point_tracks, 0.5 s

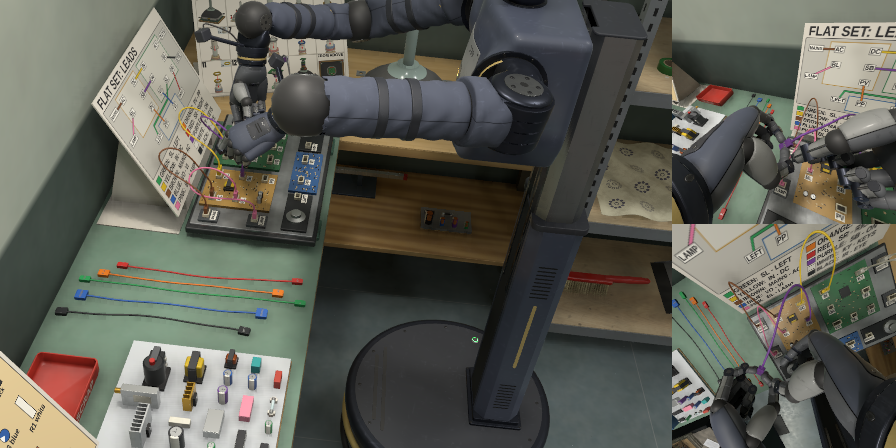R -182 -187 1588, 15 96 -23, -34 27 90, 11, tips 15 28 124, 15 66 125, 7 44 74, -10 40 66, -21 39 59. L -199 -145 1573, -30 36 88, 85 -32 42, 2, tips 18 -34 106, 18 -57 108, 6 -45 63, -10 -43 56, -22 -41 51. Base. Camera 1899, 7 -75 -65
0: (237.9, 76.9, 1.616)
1: (247.0, 128.2, 1.574)
2: (243.3, 134.0, 1.602)
3: (0.015, 0.028, 0.124)
4: (0.015, 0.066, 0.125)
5: (0.007, 0.044, 0.074)
6: (-0.010, 0.040, 0.066)
7: (-0.021, 0.039, 0.059)
10: (248.2, 123.0, 1.467)
11: (241.0, 149.5, 1.578)
12: (231.2, 152.5, 1.568)
13: (0.018, -0.034, 0.106)
14: (0.018, -0.057, 0.108)
15: (0.006, -0.045, 0.063)
16: (-0.010, -0.043, 0.056)
17: (-0.022, -0.041, 0.051)
base: (0.000, 0.000, 0.000)

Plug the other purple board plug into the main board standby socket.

0: (228.4, 85.9, 1.601)
1: (236.9, 137.7, 1.557)
2: (233.7, 143.5, 1.586)
4: (0.015, 0.066, 0.126)
5: (0.006, 0.043, 0.074)
7: (-0.022, 0.039, 0.059)
10: (248.1, 123.1, 1.467)
11: (240.6, 149.6, 1.577)
12: (231.6, 152.4, 1.569)
13: (0.018, -0.040, 0.104)
14: (0.019, -0.052, 0.105)
16: (-0.010, -0.044, 0.055)
17: (-0.021, -0.041, 0.051)
